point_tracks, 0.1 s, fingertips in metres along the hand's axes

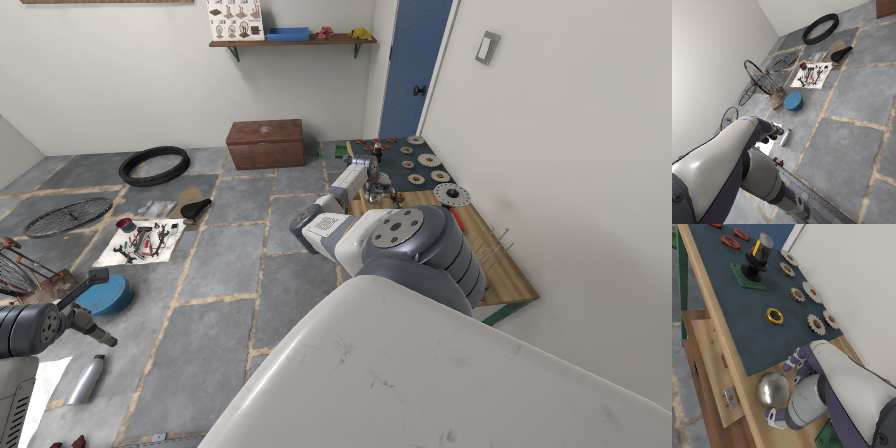R 162 -126 946, 0 66 75, 74 -51 45, 39, tips 15 10 125, 15 83 126, 7 44 73, -10 40 65, -22 40 59. L -526 227 491, 0 66 75, 88 36 -32, 96, tips 15 12 123, 21 -106 124, 4 -106 125, -13 -107 122, -28 -104 102. Base. Head -61 49. Camera 662, 0 -66 -75
0: (377.3, 169.3, 0.856)
1: (368.7, 196.3, 0.933)
2: (377.8, 190.1, 0.960)
3 thumb: (0.015, 0.010, 0.125)
4 index: (0.015, 0.083, 0.126)
5 middle: (0.007, 0.044, 0.073)
6 ring: (-0.010, 0.040, 0.065)
7 little: (-0.022, 0.040, 0.059)
10: (40.8, 305.4, 0.401)
11: (109.6, 340.4, 0.472)
12: (81.2, 313.5, 0.509)
13 thumb: (0.015, 0.012, 0.123)
14 index: (0.021, -0.106, 0.124)
15 middle: (0.004, -0.106, 0.125)
16 ring: (-0.013, -0.107, 0.122)
17 little: (-0.028, -0.104, 0.102)
base: (0.000, 0.000, 0.000)
head: (-1.068, 0.850)

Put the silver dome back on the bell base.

0: (376.8, 172.7, 0.867)
1: (368.5, 199.0, 0.945)
2: (377.1, 193.0, 0.970)
3 thumb: (0.015, 0.012, 0.125)
4 index: (0.015, 0.079, 0.126)
5 middle: (0.007, 0.043, 0.074)
6 ring: (-0.010, 0.040, 0.066)
7 little: (-0.021, 0.039, 0.060)
head: (-1.067, 0.850)
